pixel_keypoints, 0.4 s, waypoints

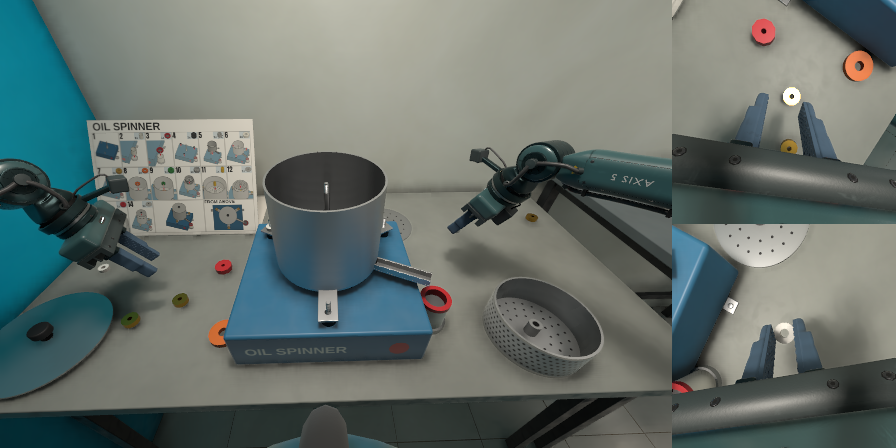R 271 2 605, -30 49 82, 74 -41 53, 21. L -351 71 511, 42 59 68, 37 57 -73, 34. Base. Head -2 38. Camera 485, 0 -79 -62

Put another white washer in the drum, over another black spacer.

R634420455588484446593473448 L215504563289556595278536574 B500500500 E500500
